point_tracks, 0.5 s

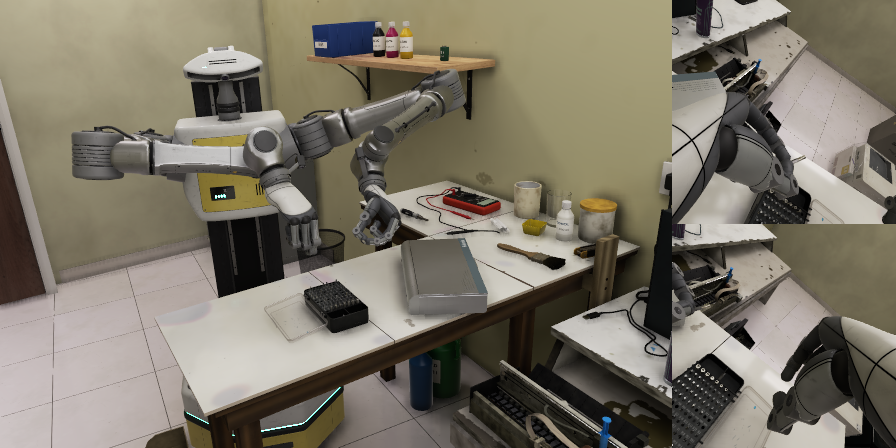R -66 58 1169, 6 93 36, 56 26 -78, 5, tips 17 35 122, 18 67 124, 7 47 80, -11 43 71. L 64 40 1224, -52 76 -40, -85 -41 32, 0, tips 19 -45 123, 20 -57 124, 7 -48 69, -11 -46 62. Base. Camera 649, -6 -93 -36
0: (298.3, 196.2, 1.126)
1: (299.9, 249.1, 1.179)
2: (306.3, 252.8, 1.159)
3: (0.017, 0.035, 0.122)
4: (0.018, 0.067, 0.124)
5: (0.007, 0.047, 0.080)
6: (-0.011, 0.043, 0.071)
10: (390.6, 200.7, 1.271)
11: (360.3, 239.6, 1.227)
12: (368.3, 243.5, 1.220)
13: (0.019, -0.045, 0.123)
14: (0.020, -0.057, 0.124)
15: (0.007, -0.048, 0.069)
16: (-0.011, -0.046, 0.062)
base: (0.000, 0.000, 0.000)

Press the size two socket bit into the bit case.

0: (286.2, 193.5, 1.119)
1: (288.1, 246.9, 1.172)
2: (294.7, 250.4, 1.152)
3: (0.017, 0.036, 0.122)
5: (0.007, 0.047, 0.081)
6: (-0.011, 0.044, 0.071)
10: (363.4, 228.7, 1.213)
11: (313.5, 253.0, 1.193)
12: (318.0, 259.1, 1.180)
13: (0.018, -0.050, 0.121)
14: (0.020, -0.053, 0.121)
16: (-0.011, -0.045, 0.062)
